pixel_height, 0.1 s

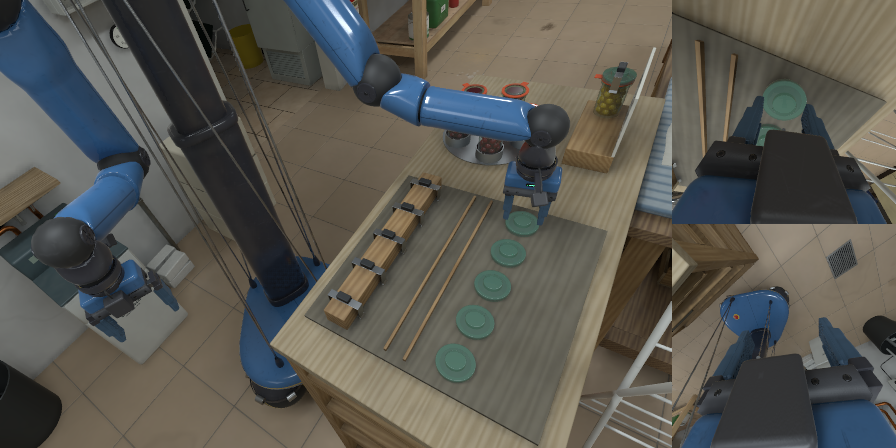R -470 584 365, 0 100 0, -86 0 -52, 94. L 283 674 583, 0 100 0, 91 0 -41, 56. Base. Camera 719, -14 73 67, 98 19 0

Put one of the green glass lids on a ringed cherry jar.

R145316135 L522216037500500500500 B500500500
